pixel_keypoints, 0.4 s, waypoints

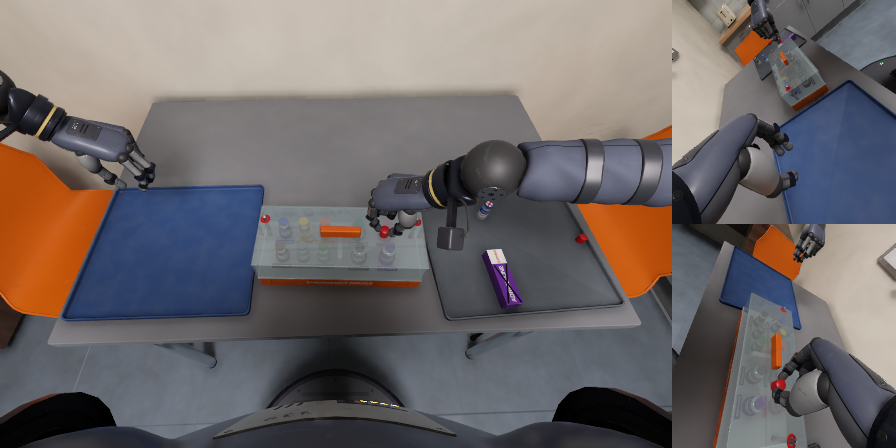R 90 9 568, -2 52 85, -91 -37 21, 3, tips 15 34 124, 16 60 125, 7 45 63, -10 42 56, -22 42 51. L -390 -79 597, 0 53 85, -100 6 -4, 26, tips 15 -26 124, 24 -67 126, 7 -67 125, -10 -40 66, -21 -39 59. Base. Head -1 58. Camera 1377, 0 -53 -85

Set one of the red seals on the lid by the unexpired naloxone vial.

R463417537471483531464476531t502517493i503483494m500499501r500499501l500500500 L255365499282438499310436500t500501500i500500500r500500499l499500500 B500500500 E500500
